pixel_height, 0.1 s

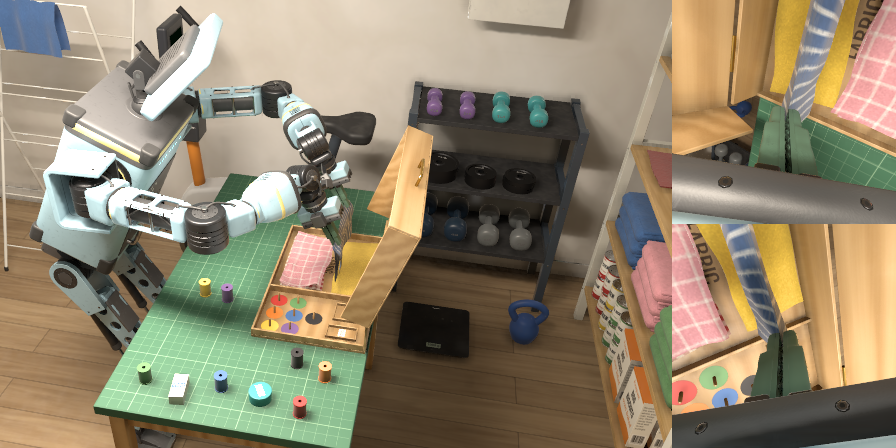R 48 1108 1506, 45 89 -6, 88 -45 -15, 2. L 74 1104 1687, 46 89 -7, -87 47 16, 2. Base. Camera 1280, 3 57 82, 100 -4 0

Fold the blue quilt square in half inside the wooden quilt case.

R343242168499501495498 L351204171499499496503 B500500500
